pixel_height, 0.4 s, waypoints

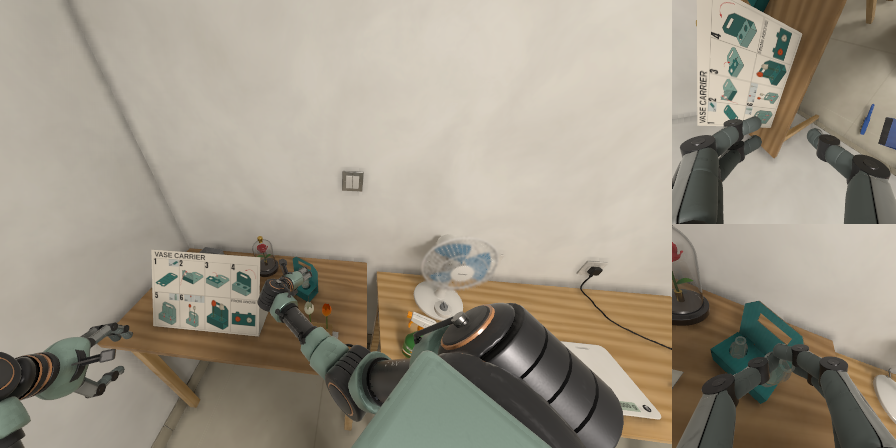R -131 660 605, 21 51 83, 90 -43 3, 1, tips 0 -12 144, 12 -3 142, -12 14 147. L -470 510 235, -8 81 57, 19 58 -79, 50, tips 0 34 145, 12 -33 146, -12 -33 146. Base. Head -43 35. Camera 829, 0 58 82, 100 0 0

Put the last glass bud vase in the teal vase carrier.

R301273149506498499499t500511495i500498499m500483493 L118352320500500500499t500500500i500500500m500500500
